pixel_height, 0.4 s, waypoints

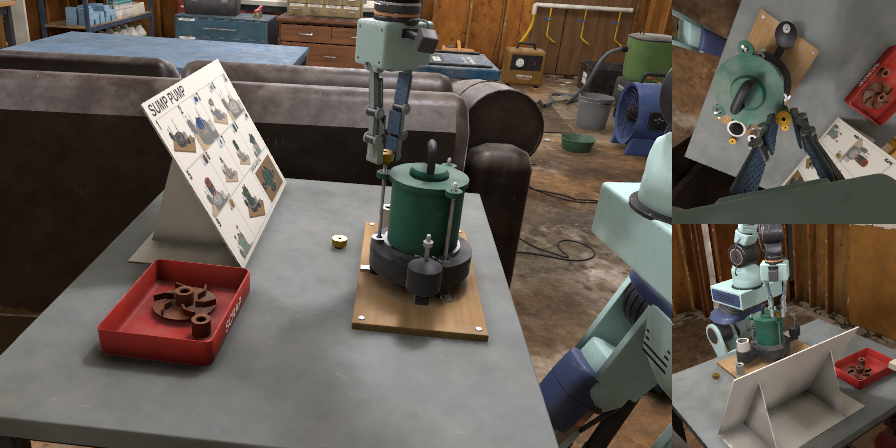R 87 273 914, -1 100 0, -76 -1 -65, 25. Base. Camera 481, 2 40 92, 100 -5 0

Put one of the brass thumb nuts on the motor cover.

R383152200500500500490 B500500500
